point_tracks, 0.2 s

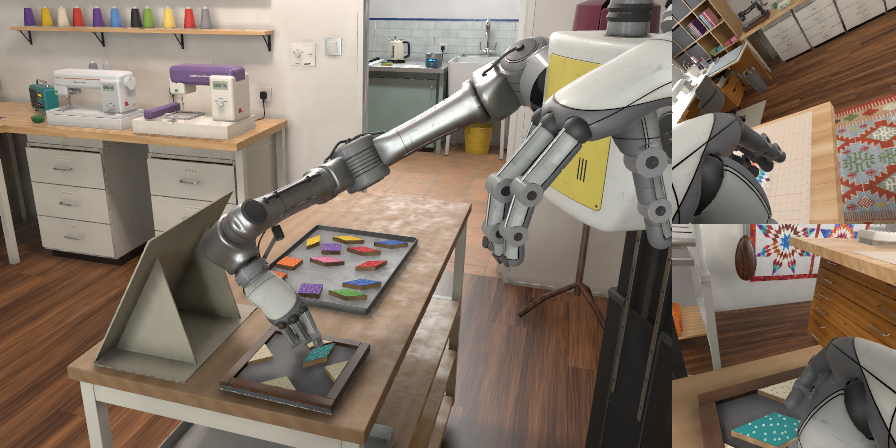R -46 208 1175, 42 75 51, 46 30 -83, 27, tips 15 21 122, 17 80 124, 7 47 80, -11 43 72. L 180 6 472, 1 94 35, 99 -6 13, 104, tips 9 10 133, 25 -112 135, 7 -113 135, -11 -113 131. Base. Camera 651, 0 -94 -35
0: (279.5, 290.6, 1.114)
1: (304.6, 330.4, 1.194)
2: (315.5, 341.9, 1.155)
3: (0.015, 0.021, 0.122)
4: (0.017, 0.080, 0.124)
5: (0.007, 0.047, 0.080)
6: (-0.011, 0.043, 0.072)
10: (600.9, 65.4, 0.430)
11: (655.7, 227.0, 0.480)
12: (498.3, 236.6, 0.464)
13: (0.009, 0.010, 0.133)
14: (0.025, -0.112, 0.135)
15: (0.007, -0.113, 0.135)
16: (-0.011, -0.113, 0.131)
base: (0.000, 0.000, 0.000)

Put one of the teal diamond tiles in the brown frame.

0: (281.9, 292.6, 1.113)
1: (306.8, 332.4, 1.193)
2: (317.9, 343.9, 1.154)
3: (0.014, 0.020, 0.122)
10: (600.6, 65.5, 0.430)
11: (655.7, 227.1, 0.480)
12: (498.3, 236.8, 0.464)
